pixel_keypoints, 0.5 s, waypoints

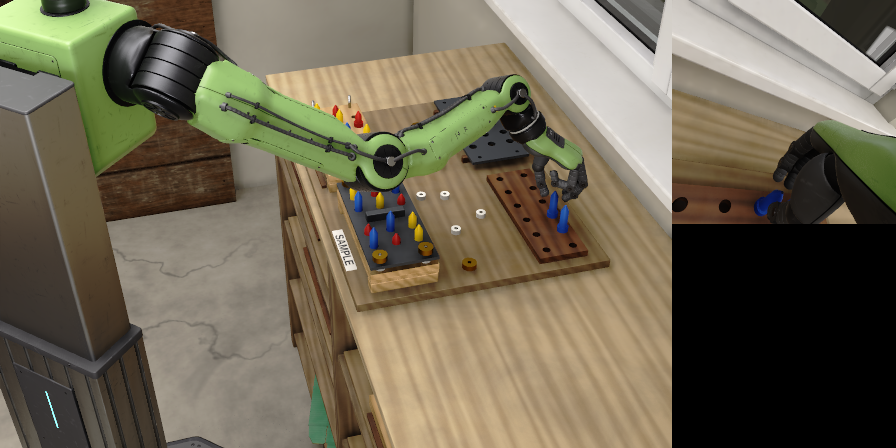R 399 -60 1672, 4 80 60, 97 11 -21, 22, tips 15 28 125, 24 65 126, 7 66 126, -10 40 66. Base. Camera 1060, -4 -80 -60

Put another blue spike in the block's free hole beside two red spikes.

R723377506702458506729462506t500500500i500500500r500500500 B500500500
